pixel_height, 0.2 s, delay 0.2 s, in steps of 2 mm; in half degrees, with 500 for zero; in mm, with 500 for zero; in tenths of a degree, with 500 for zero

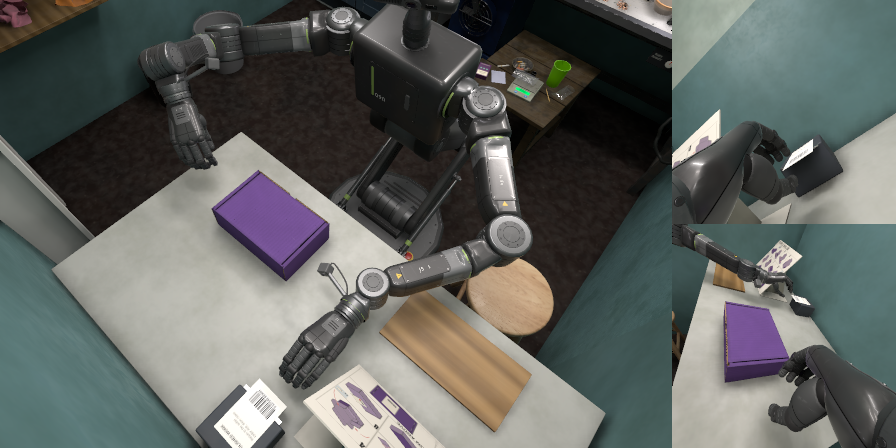R -283 807 665, 22 98 -3, 20 -8 -98, 41, tips 15 19 124, 22 75 125, 4 75 126, -12 76 122, -27 77 109. L -63 853 173, -53 62 -59, 42 79 45, 29, tips 15 -25 124, 21 -69 125, 4 -69 125, -12 -70 122, -27 -72 110. Base. Camera 1804, 2 86 51, 100 -2 0

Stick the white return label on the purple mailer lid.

R210152499500500500501t500500500i500500500m500500500r500500500l500500500 L277384471500500500501t500500500i500500500m500500500r500499500l500500500
